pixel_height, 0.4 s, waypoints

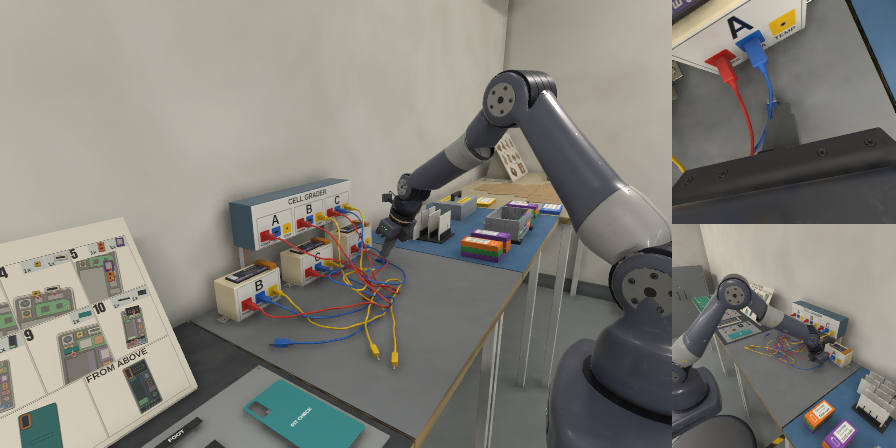R 128 384 1007, -29 90 31, 73 0 68, 0. Base. Camera 410, -1 28 96, 100 4 0

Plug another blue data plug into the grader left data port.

R381253026500500500522 B500500500
